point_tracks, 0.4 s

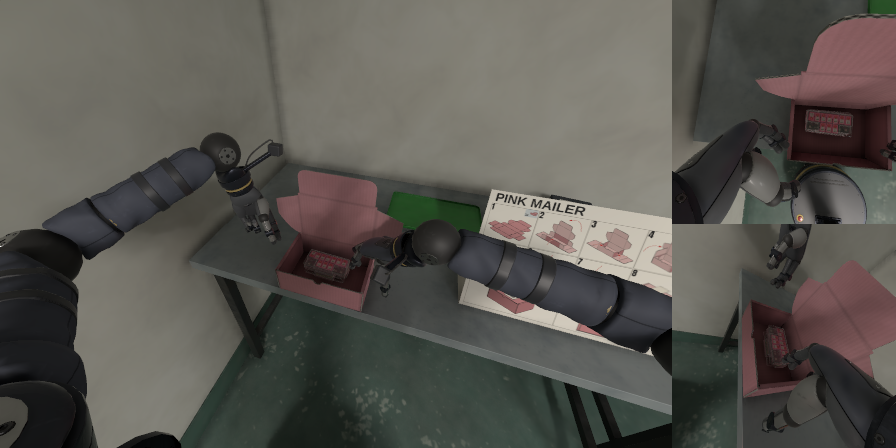R 79 123 591, -2 74 67, -61 -54 58, 84, tips 15 -1 126, 24 100 126, 6 96 125, -10 40 65, -21 39 59. L -150 33 615, 40 92 7, 17 1 -99, 49, tips 15 -15 124, 23 -79 125, 7 -79 126, -10 -40 66, -21 -39 59. Base. Head 17 41. Camera 599, 0 -76 -65
0: (375.7, 239.9, 0.511)
1: (385.3, 291.8, 0.561)
2: (354.2, 262.0, 0.621)
3: (0.015, -0.001, 0.126)
4: (0.024, 0.100, 0.126)
5: (0.006, 0.096, 0.125)
6: (-0.010, 0.040, 0.065)
7: (-0.021, 0.039, 0.059)
10: (251.7, 190.4, 0.606)
11: (271.5, 237.4, 0.581)
12: (273.6, 235.7, 0.649)
13: (0.015, -0.015, 0.124)
14: (0.023, -0.079, 0.125)
15: (0.007, -0.079, 0.126)
16: (-0.010, -0.040, 0.066)
17: (-0.021, -0.039, 0.059)
base: (0.000, 0.000, 0.000)
head: (0.305, 0.709)

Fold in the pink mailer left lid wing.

0: (336.5, 232.2, 0.537)
1: (353.8, 277.1, 0.599)
2: (319.4, 257.4, 0.641)
3: (0.015, 0.000, 0.124)
4: (0.023, 0.095, 0.125)
5: (0.006, 0.094, 0.125)
6: (-0.010, 0.040, 0.066)
7: (-0.021, 0.039, 0.060)
10: (244.8, 186.8, 0.629)
11: (271.1, 223.7, 0.586)
12: (270.7, 230.6, 0.655)
13: (0.015, -0.012, 0.124)
14: (0.023, -0.081, 0.125)
15: (0.007, -0.082, 0.126)
